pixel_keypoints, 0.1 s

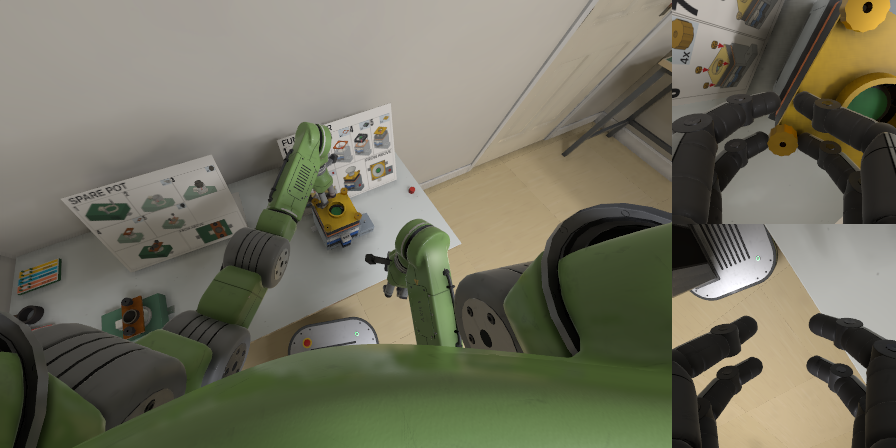R 157 149 680, 0 44 90, 16 -88 44, 37, tips 18 -27 146, 18 26 147, -18 26 146, -18 -26 146. L -57 -87 825, 0 45 89, 76 58 -29, 9, tips 18 14 145, 18 -11 144, -18 -19 147, -18 18 147. Base. Camera 859, 0 -45 -89

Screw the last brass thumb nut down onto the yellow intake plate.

R567560500555597497557563502t500499501i500500500m500499500r500501500 L477424502487461503473456500t500508502i500488503m500497500r500505500 B500500500
